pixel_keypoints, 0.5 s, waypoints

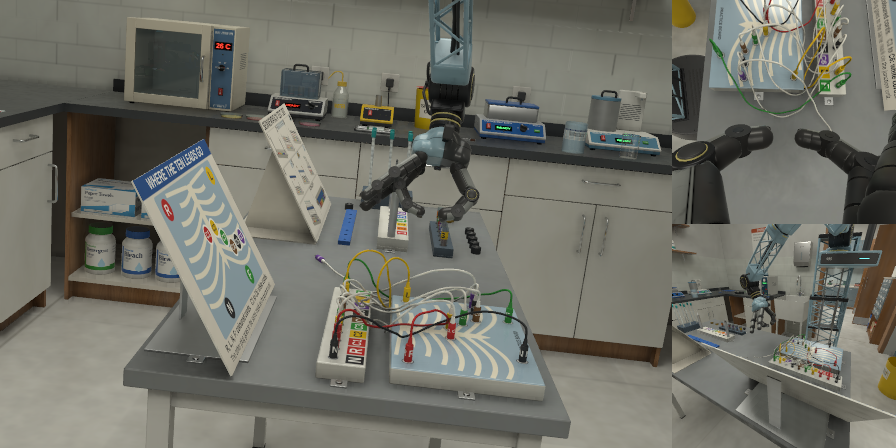R 178 -14 1574, -18 94 -30, -98 -17 8, 24, tips 0 -25 158, 30 125 157, 0 22 160, -30 125 156. Camera 1298, 9 -97 -24

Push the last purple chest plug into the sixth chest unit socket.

R532372538535463570518460557t500500500i500500500m500500500r500500501
